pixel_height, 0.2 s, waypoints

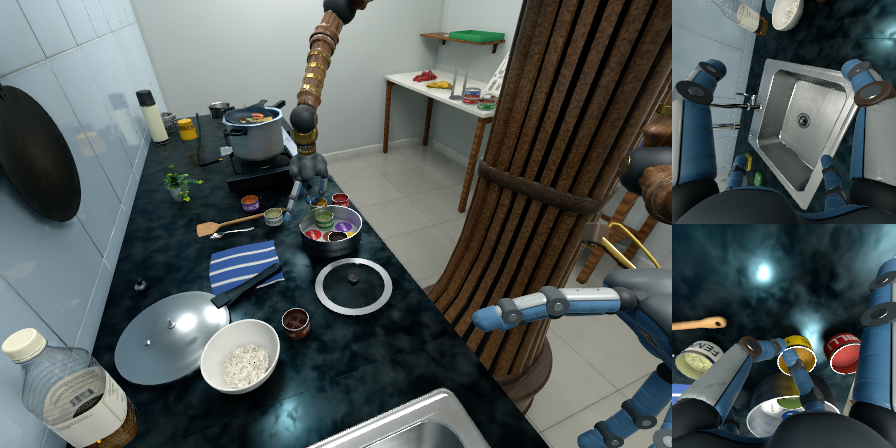R -107 578 941, 0 100 1, 89 0 -47, 0, tips 0 -8 178, 142 0 162, 0 7 178, -145 0 159. L 219 360 181, -77 63 -10, 10 26 96, 195, tips 0 110 179, 110 0 179, 0 -110 179, -110 0 179. Base. Camera 619, -2 59 81, 100 4 0

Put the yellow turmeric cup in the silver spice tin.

R310197053t500524482i493500505m500466472r508500506 L543384259 B500500500
